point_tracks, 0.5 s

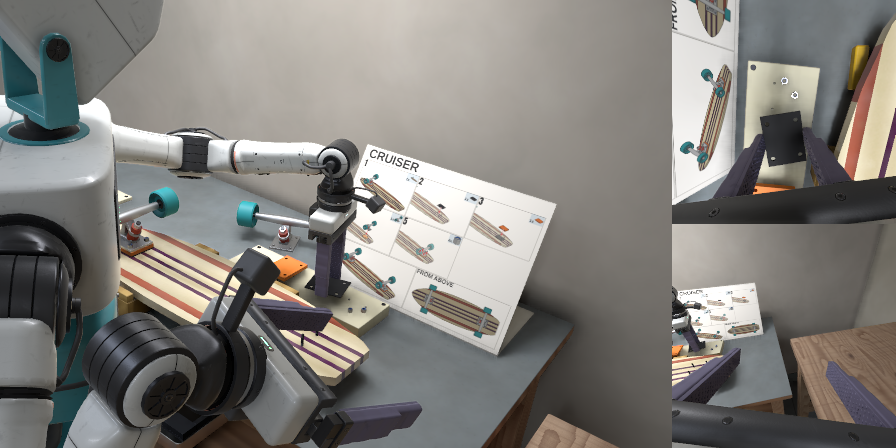R 23 138 661, 61 15 78, 60 55 -58, 128. L -15 114 1316, -8 89 44, -37 38 -84, 56. Base. Camera 748, 8 -89 -44
0: (276.2, 365.0, 0.567)
1: (314.8, 315.9, 0.703)
2: (408.5, 417.5, 0.618)
10: (331.9, 226.6, 1.263)
11: (319.6, 290.2, 1.284)
12: (334.5, 272.4, 1.348)
base: (0.000, 0.000, 0.000)

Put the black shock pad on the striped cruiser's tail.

0: (276.1, 365.1, 0.567)
1: (314.7, 315.9, 0.703)
2: (408.4, 417.6, 0.618)
10: (310.3, 217.0, 1.182)
11: (294.9, 284.4, 1.203)
12: (315.9, 267.8, 1.264)
